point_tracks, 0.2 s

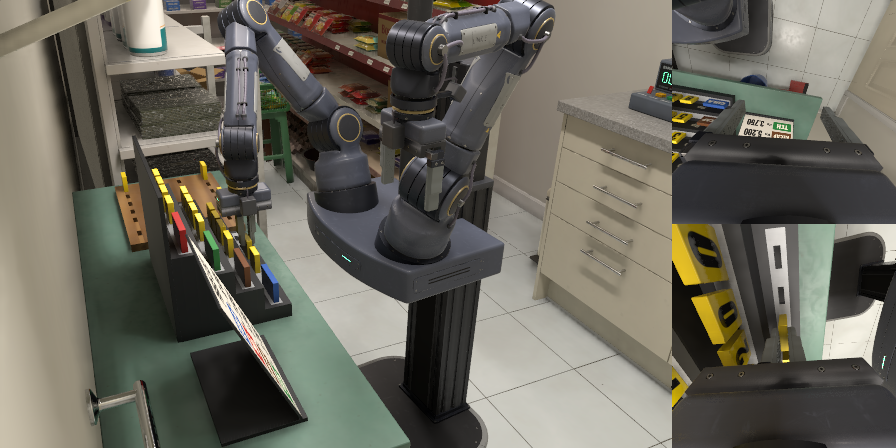R -199 33 1380, 0 89 45, 92 -18 35, 11. L 116 -57 991, 0 89 45, 49 39 -78, 110. Base. Camera 724, 0 -89 -45
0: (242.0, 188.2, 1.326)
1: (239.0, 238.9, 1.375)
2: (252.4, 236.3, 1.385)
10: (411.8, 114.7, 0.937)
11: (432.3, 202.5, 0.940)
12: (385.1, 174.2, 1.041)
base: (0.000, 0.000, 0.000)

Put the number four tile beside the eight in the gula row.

0: (242.3, 190.9, 1.329)
1: (241.6, 241.0, 1.379)
2: (250.3, 239.3, 1.386)
10: (411.8, 114.8, 0.937)
11: (432.3, 202.6, 0.940)
12: (385.1, 174.2, 1.041)
